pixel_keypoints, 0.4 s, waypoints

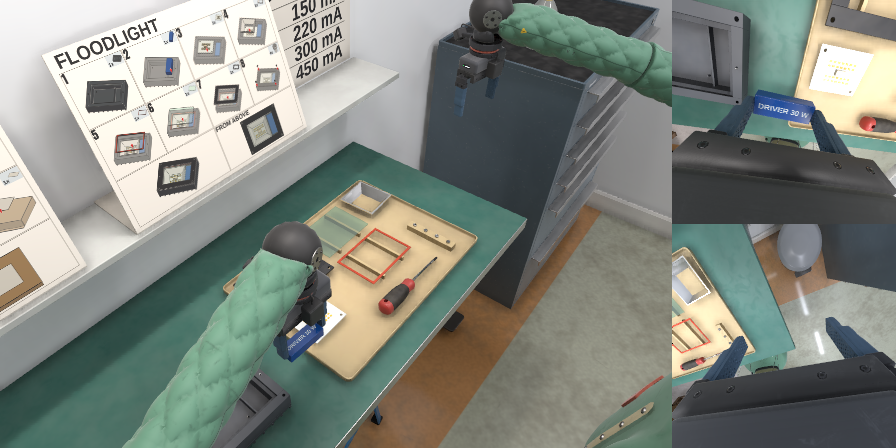R 325 -287 1229, 2 74 68, 75 -46 48, 110. L -60 193 914, 2 74 68, 68 -51 53, 79. Camera 863, -2 -74 -68

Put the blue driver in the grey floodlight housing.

R646243501619331501653302501 L434620474446652486436723466
